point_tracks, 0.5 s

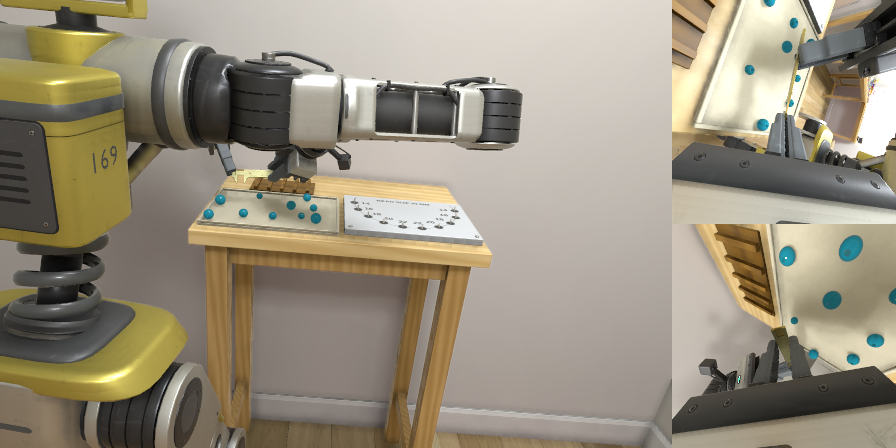R -129 -110 990, -60 34 72, 6 92 -39, 16. L -221 -116 988, 39 87 -30, 17 -39 -90, 2. Base. Camera 358, 9 -92 -38
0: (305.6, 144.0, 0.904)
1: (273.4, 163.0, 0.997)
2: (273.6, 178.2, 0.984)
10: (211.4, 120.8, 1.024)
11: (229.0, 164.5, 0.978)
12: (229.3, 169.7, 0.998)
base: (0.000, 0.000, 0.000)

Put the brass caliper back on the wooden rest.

0: (305.5, 144.0, 0.904)
1: (273.3, 164.3, 0.996)
2: (273.5, 176.9, 0.985)
10: (215.4, 121.0, 1.026)
11: (233.2, 162.7, 0.972)
12: (233.5, 171.7, 1.006)
